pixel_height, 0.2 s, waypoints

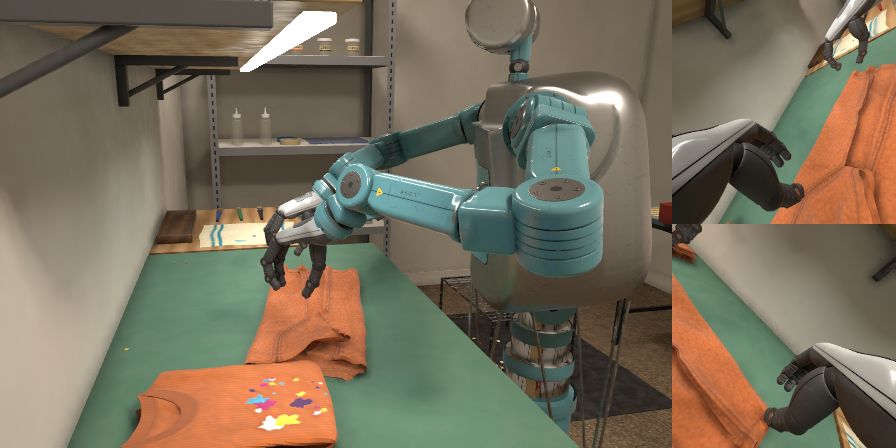R -109 345 1171, -23 97 -5, -94 -23 -26, 36, tips 15 22 124, 21 72 125, 4 72 125. L -70 317 856, -15 99 8, 88 17 -44, 36, tips 15 -22 124, 21 -73 125, 4 -73 125. Base. Camera 414, 0 24 97, 100 0 0

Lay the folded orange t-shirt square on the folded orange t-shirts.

R297245074501490496501t500500500i500500500m500499500 L288280098499508499501t500500500i500500499m500500500 B500500500
